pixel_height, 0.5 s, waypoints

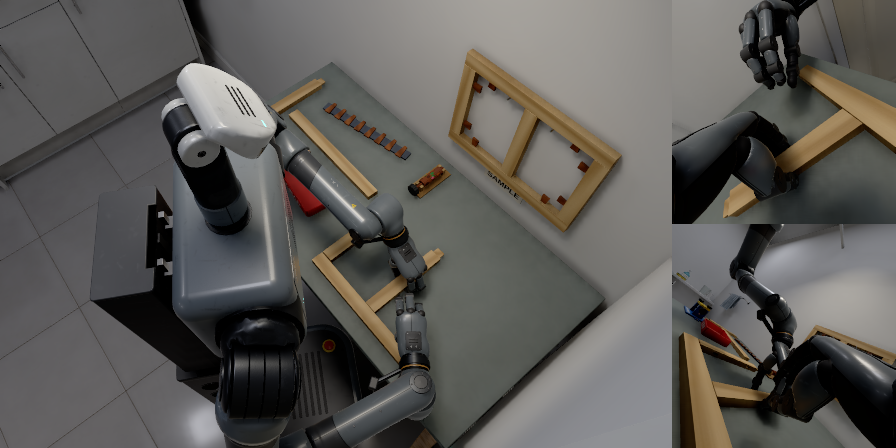R 104 1138 404, 3 70 71, 2 -71 70, 25, tips 17 26 124, 25 67 124, 6 67 124, -13 40 67. L 117 1206 510, 0 100 0, -63 0 78, 30, tips 17 -24 123, 26 -70 124, 6 -70 124, -14 -43 56. Base. Camera 1226, -4 87 49, 100 5 0

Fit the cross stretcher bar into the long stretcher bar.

R402309088500500501501t500500500i500500500m500500500r500500500 L403279019500499499508t500504500i500495500m500495500r500501500 B500500500
